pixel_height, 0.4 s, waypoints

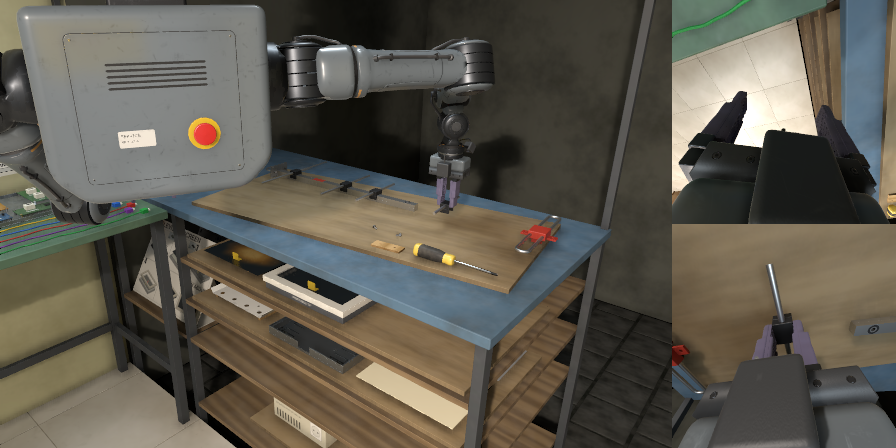R 296 489 1362, 0 100 1, -81 0 58, 25. L -498 477 1386, 0 100 0, 93 0 36, 94. Base. Camera 568, 0 38 93, 100 0 0

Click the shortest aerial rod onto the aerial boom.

R417185089499507500475 L152194091
